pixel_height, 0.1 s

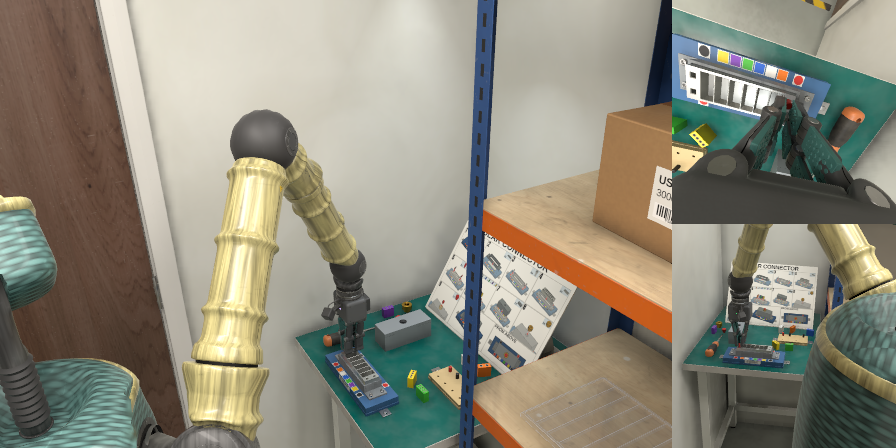R -11 930 1255, 0 100 0, -43 0 90, 7. Camera 1009, -2 43 90, 100 6 0

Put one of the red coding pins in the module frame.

R351343078500500500510
